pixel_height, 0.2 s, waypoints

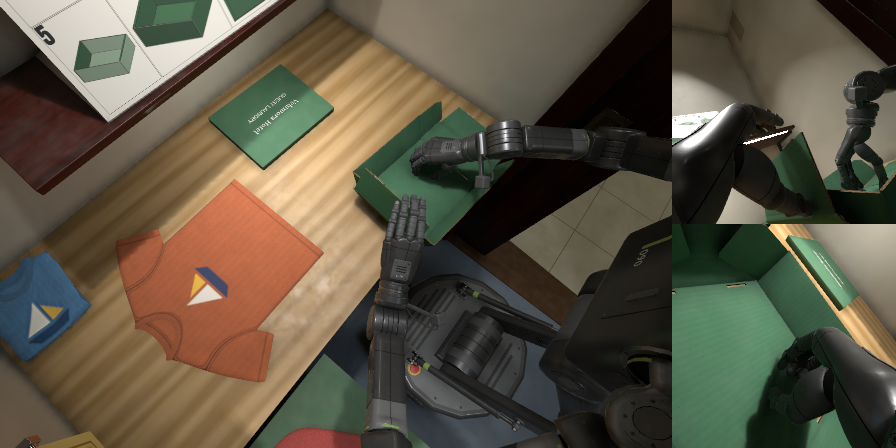R 289 841 466, -3 100 0, -95 -3 31, 25, tips 17 31 122, 20 71 125, 4 71 125, -12 73 122, -28 75 110. L 202 716 284, 18 32 93, -6 95 -32, 96, tips 15 9 123, 21 -106 124, 4 -106 125, -13 -107 122, -28 -105 102. Base. Camera 857, 6 93 36, 100 -6 0

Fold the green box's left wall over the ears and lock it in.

R426177000499500497508t498491502i500500501m500500500r500500500l500501500 L413212151505502499500t501499500i500500500m500500500r500500500l500500500 B500501500
